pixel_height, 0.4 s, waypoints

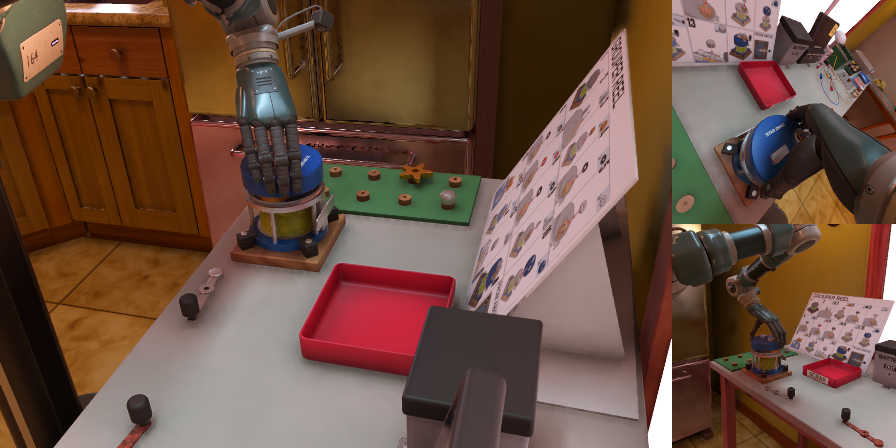R -98 427 863, 0 100 0, 23 0 -97, 96, tips 16 -18 120, 21 107 123, 4 106 126, -12 102 122, -28 100 104. Base. Camera 554, -3 52 85, 100 6 0

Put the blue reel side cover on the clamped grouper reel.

R284169121500500500498t497514503i499490503m501485501r501494501
